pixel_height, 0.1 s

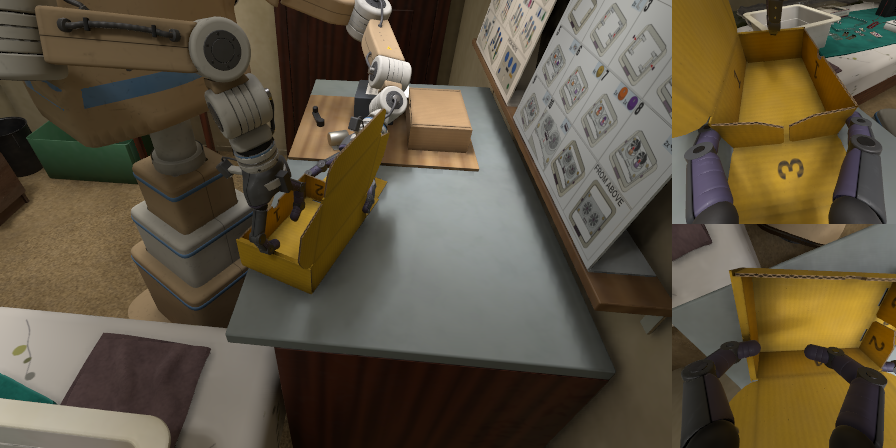R -81 460 489, 18 98 4, 46 -12 88, 47, tips 0 -34 134, 0 29 130. L -1 494 640, -49 47 -73, -83 -1 55, 126, tips 0 79 144, 0 -77 144. Base. Camera 535, 0 67 74, 100 -1 0

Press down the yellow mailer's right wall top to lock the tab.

R279225105502490495499t500502498i500500500 L333193040500500499498t500461509i500546509 B500500500
